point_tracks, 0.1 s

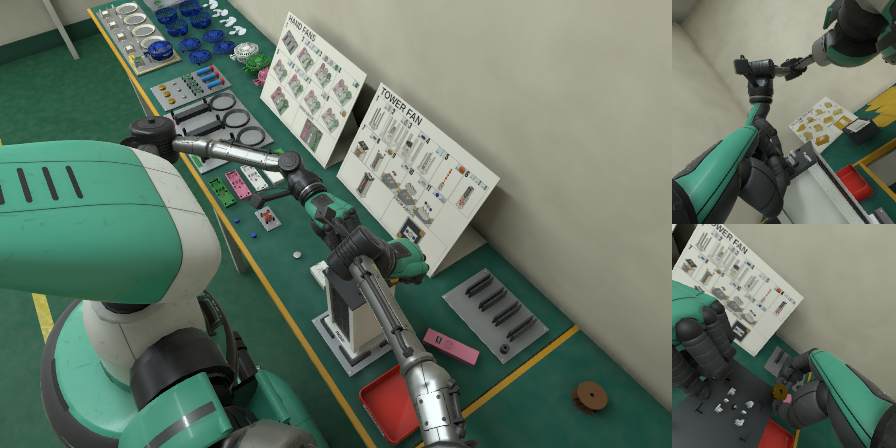R 106 100 849, 3 61 79, 80 -49 35, 15, tips 14 31 124, 24 63 125, 7 61 125, -10 42 57, -22 41 51. L 17 69 888, 42 89 18, -35 -3 94, 0, tips 21 -44 80, 18 -45 124, 6 -43 75, -10 -40 66, -22 -39 60. Base. Camera 985, -4 -61 -79
0: (398.2, 239.4, 0.754)
1: (385.4, 282.3, 0.843)
2: (400.0, 272.1, 0.855)
3: (0.014, 0.031, 0.124)
4: (0.024, 0.063, 0.125)
5: (0.007, 0.061, 0.125)
6: (-0.010, 0.042, 0.057)
7: (-0.022, 0.041, 0.051)
10: (317.2, 202.9, 0.866)
11: (341.7, 258.3, 0.898)
12: (345.5, 259.4, 0.879)
13: (0.021, -0.044, 0.080)
14: (0.018, -0.045, 0.124)
15: (0.006, -0.043, 0.075)
16: (-0.010, -0.040, 0.066)
17: (-0.022, -0.039, 0.060)
base: (0.000, 0.000, 0.000)

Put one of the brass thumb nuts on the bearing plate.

0: (397.3, 238.0, 0.753)
1: (387.1, 277.4, 0.847)
2: (397.8, 275.0, 0.849)
3: (0.018, 0.046, 0.119)
4: (0.023, 0.057, 0.123)
5: (0.006, 0.055, 0.122)
6: (-0.011, 0.043, 0.056)
7: (-0.021, 0.042, 0.051)
10: (318.0, 204.7, 0.870)
11: (342.3, 259.8, 0.902)
12: (346.1, 260.9, 0.883)
13: (0.022, -0.044, 0.080)
14: (0.017, -0.041, 0.121)
16: (-0.010, -0.040, 0.067)
